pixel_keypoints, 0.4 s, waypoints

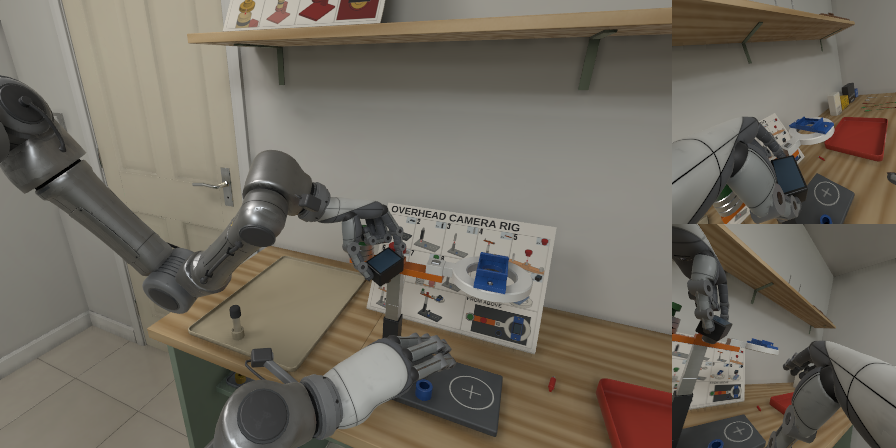R 94 209 538, 49 39 78, 76 -64 -16, 104, tips 9 -10 133, 25 112 135, 6 113 135, -11 113 131. L 84 64 649, 43 88 21, -79 48 -39, 34, tips 13 -14 134, 17 -80 135, 7 -48 68, -11 -47 60. Base. Camera 624, -1 -92 -38

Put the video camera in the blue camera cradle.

R528704498t500500500i500500500m500500500r500500500 L606408463636513438642499453t502470494i502529492m500500500r500500500 B500500500
